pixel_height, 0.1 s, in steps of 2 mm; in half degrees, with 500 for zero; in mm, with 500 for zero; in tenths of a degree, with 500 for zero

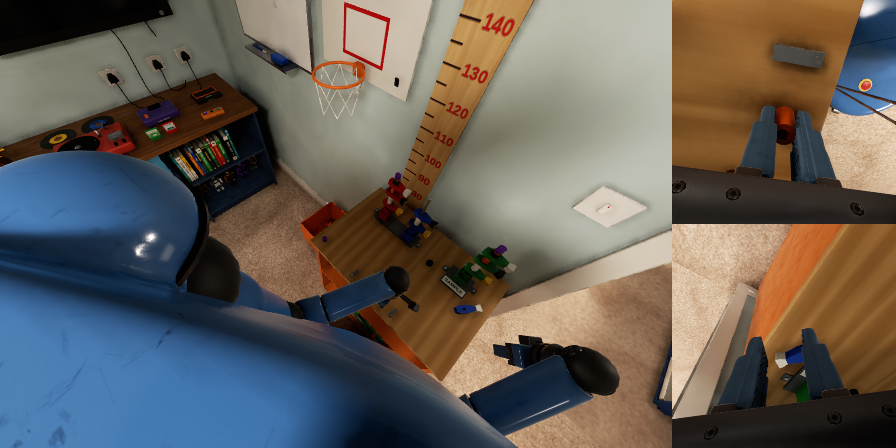R 473 720 33, 2 98 17, -99 0 11, 34. L 170 848 206, 0 100 0, -76 0 -65, 18. Base. Camera 1593, 0 85 53, 100 0 0

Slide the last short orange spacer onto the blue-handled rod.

L382298375500500500482 B500500500
